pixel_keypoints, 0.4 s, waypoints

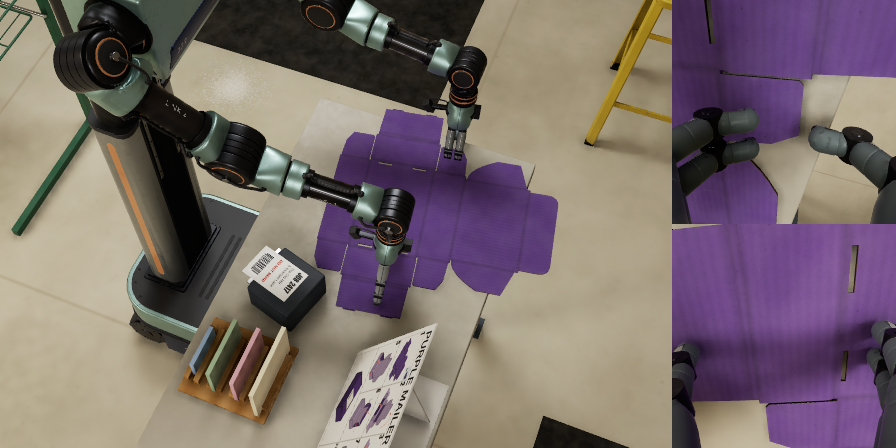R 103 91 1976, -3 49 87, 23 -85 48, 126, tips 0 -75 146, 12 74 147, -12 74 147. L 270 -175 2120, -1 62 78, 23 -76 61, 33, tips 0 26 130, 12 -25 131, -12 -25 131. Base. Camera 1767, -3 -51 -86

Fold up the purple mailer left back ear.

R550528505538613505552524505t500500500i500500500m500500500 L623326500619372499616394501t500500500i500500500m500500500 B500500500
